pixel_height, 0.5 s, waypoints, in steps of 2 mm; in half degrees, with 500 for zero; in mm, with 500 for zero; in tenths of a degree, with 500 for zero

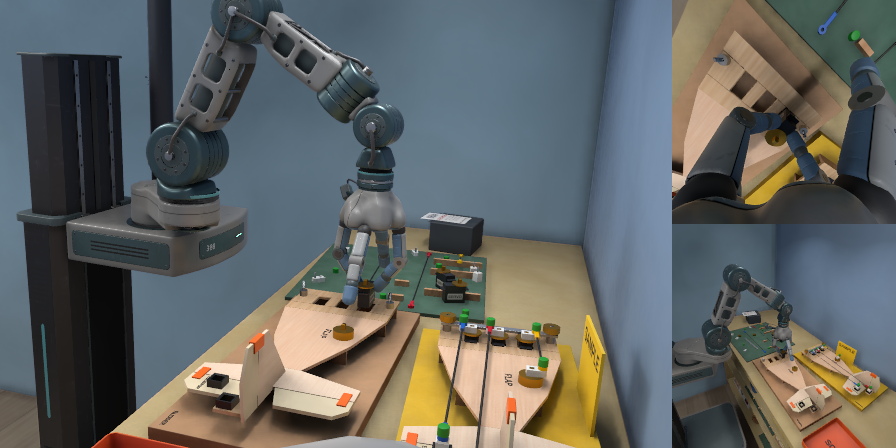R 69 358 1071, -2 100 -1, 95 1 -32, 16, tips 0 -18 158, 109 0 149, 0 17 158, -110 0 149. Base. Camera 1254, 1 24 97, 100 -4 0

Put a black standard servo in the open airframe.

R367291437500500500485t500505498i500500500m500493497r500500500 B500500500
